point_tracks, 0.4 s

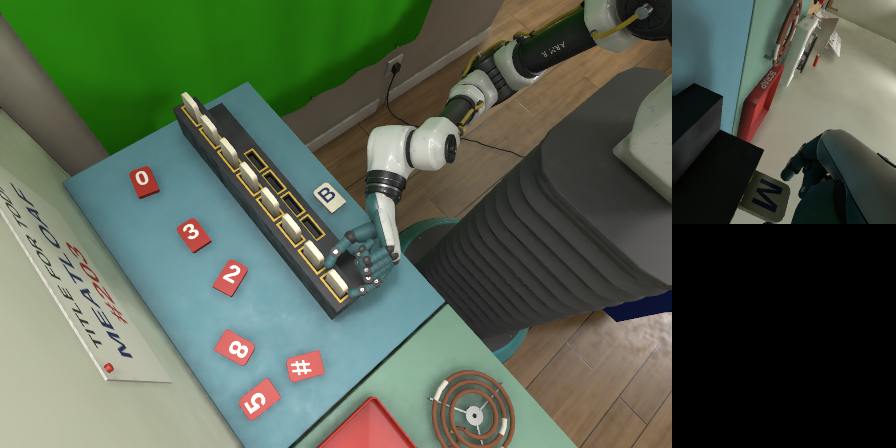R 12 83 638, -76 64 -4, 63 73 -24, 29, tips 15 17 125, 14 76 126, 7 45 69, -10 41 62, -22 40 54. Base. Camera 738, 11 -38 -92
0: (400.0, 226.6, 0.643)
1: (332.8, 263.7, 0.644)
2: (352.5, 287.3, 0.632)
3: (0.015, 0.017, 0.125)
4: (0.014, 0.076, 0.126)
5: (0.007, 0.045, 0.069)
6: (-0.010, 0.041, 0.062)
7: (-0.022, 0.040, 0.054)
base: (0.000, 0.000, 0.000)

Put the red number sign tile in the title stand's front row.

0: (397.9, 224.0, 0.588)
1: (324.2, 263.1, 0.596)
2: (344.2, 289.1, 0.581)
3: (0.015, 0.016, 0.125)
4: (0.015, 0.076, 0.126)
5: (0.007, 0.043, 0.074)
6: (-0.010, 0.041, 0.065)
7: (-0.021, 0.039, 0.059)
